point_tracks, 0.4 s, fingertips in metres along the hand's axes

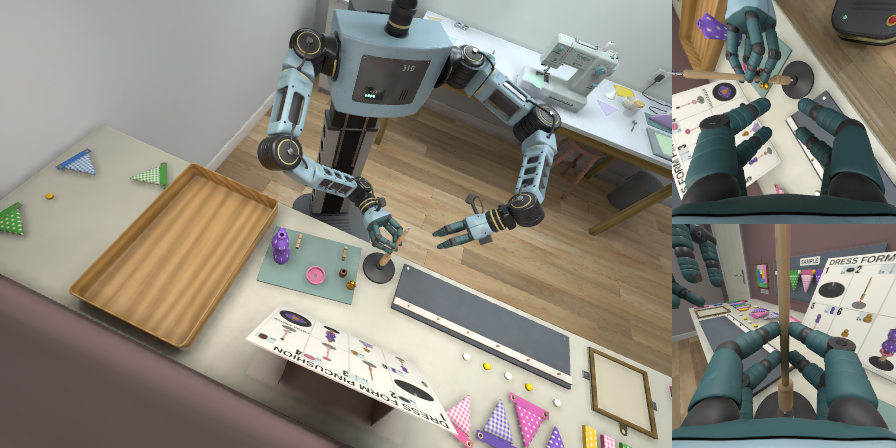R 173 65 902, 45 80 -38, -88 32 -36, 4, tips 19 -10 130, 19 11 131, -19 11 131, -19 -9 131. L 309 45 875, -75 37 55, 60 4 80, 27, tips 19 22 131, 19 -22 131, -19 -22 131, -19 22 131. Base. Camera 937, 16 -51 -85
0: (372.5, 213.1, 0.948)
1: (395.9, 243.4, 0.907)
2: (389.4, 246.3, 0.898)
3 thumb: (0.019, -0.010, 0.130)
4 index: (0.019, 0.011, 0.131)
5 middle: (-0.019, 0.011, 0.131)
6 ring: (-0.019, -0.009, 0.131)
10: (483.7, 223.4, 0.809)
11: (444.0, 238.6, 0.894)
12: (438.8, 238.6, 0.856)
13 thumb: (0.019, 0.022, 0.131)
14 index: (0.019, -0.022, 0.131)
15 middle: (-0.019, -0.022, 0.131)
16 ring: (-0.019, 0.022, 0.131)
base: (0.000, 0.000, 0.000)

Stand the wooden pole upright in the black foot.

0: (371.7, 214.6, 0.957)
1: (394.3, 245.0, 0.914)
2: (388.9, 247.3, 0.907)
3 thumb: (0.019, 0.003, 0.125)
4 index: (0.019, -0.011, 0.118)
5 middle: (-0.019, -0.012, 0.119)
6 ring: (-0.019, 0.012, 0.119)
